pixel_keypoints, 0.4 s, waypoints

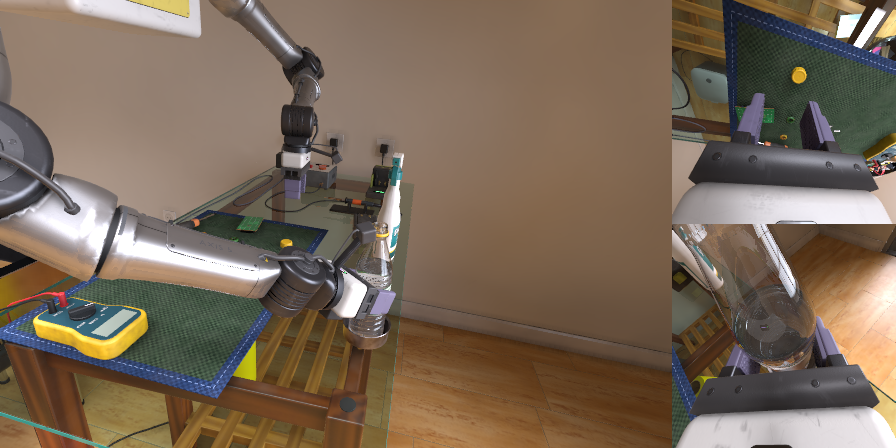R 59 115 592, 70 21 68, 60 35 -72, 59. L -105 -86 896, -8 92 38, -13 37 -92, 46. Base. Camera 421, 8 -92 -38

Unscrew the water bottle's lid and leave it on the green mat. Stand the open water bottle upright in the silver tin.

R482588500519583496548615503 L460379500 B500500500
